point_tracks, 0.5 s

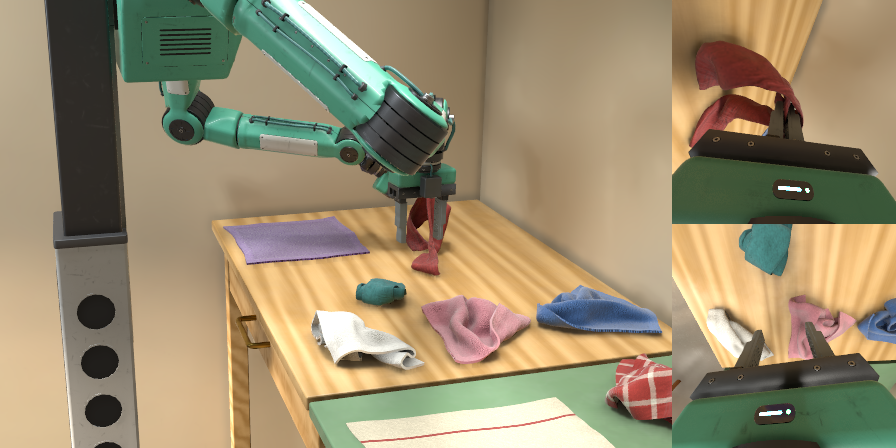R 149 17 1750, -2 96 28, 93 -9 35, 61. L 211 -65 2165, 84 52 17, 52 -85 1, 4. Base. Camera 846, 0 -95 -30
0: (421.6, 166.9, 1.716)
1: (398.0, 234.9, 1.736)
2: (439.3, 230.8, 1.764)
10: (385.7, 164.8, 2.144)
11: (433.8, 189.0, 2.165)
12: (428.2, 198.2, 2.165)
base: (0.000, 0.000, 0.000)

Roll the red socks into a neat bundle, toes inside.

0: (421.7, 166.9, 1.716)
1: (398.1, 234.9, 1.736)
2: (439.4, 230.8, 1.764)
10: (384.4, 167.0, 2.148)
11: (432.7, 190.4, 2.170)
12: (428.0, 198.7, 2.169)
